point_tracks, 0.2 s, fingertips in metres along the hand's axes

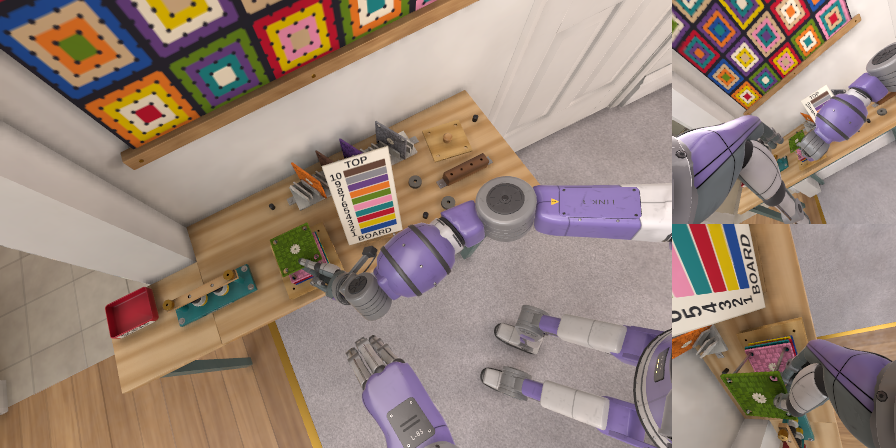R -71 94 835, -85 -35 39, 26 38 89, 2, tips 15 38 124, 24 55 125, 7 55 125, -10 43 56. L 78 212 470, 0 27 96, 52 82 -23, 96, tips 15 12 123, 21 -106 124, 4 -106 125, -13 -107 122. Base. Camera 926, -16 -33 -93
0: (348.7, 284.0, 0.788)
1: (303.1, 261.4, 0.825)
2: (306.3, 264.1, 0.845)
3 thumb: (0.015, 0.038, 0.124)
4 index: (0.024, 0.055, 0.125)
5 middle: (0.007, 0.055, 0.125)
6 ring: (-0.010, 0.043, 0.056)
10: (412.6, 402.4, 0.355)
11: (418.4, 424.2, 0.457)
12: (370.0, 343.2, 0.484)
13 thumb: (0.015, 0.012, 0.123)
14 index: (0.021, -0.106, 0.124)
15 middle: (0.004, -0.106, 0.125)
16 ring: (-0.013, -0.107, 0.122)
base: (0.000, 0.000, 0.000)

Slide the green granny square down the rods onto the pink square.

0: (348.9, 283.6, 0.797)
1: (304.7, 262.3, 0.841)
2: (307.7, 265.0, 0.858)
3 thumb: (0.016, 0.051, 0.120)
4 index: (0.022, 0.048, 0.123)
5 middle: (0.006, 0.049, 0.122)
10: (412.6, 402.4, 0.355)
11: (418.4, 424.1, 0.457)
12: (370.1, 343.1, 0.484)
